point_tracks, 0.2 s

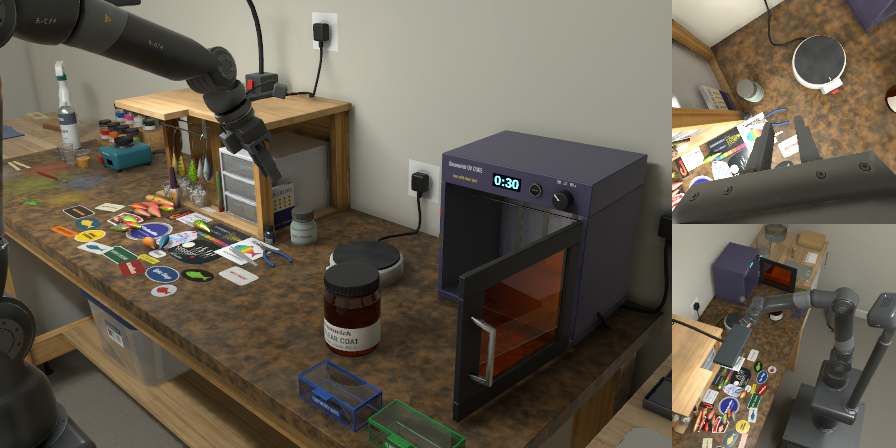R -125 -98 1233, 40 74 54, 50 32 -81, 30. Camera 1462, -2 -92 -38
0: (238.5, 119.1, 1.168)
1: (263.6, 167.9, 1.253)
2: (274.6, 174.5, 1.213)

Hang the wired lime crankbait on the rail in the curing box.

0: (214.1, 118.3, 1.202)
1: (242.4, 163.2, 1.290)
2: (253.1, 169.5, 1.251)
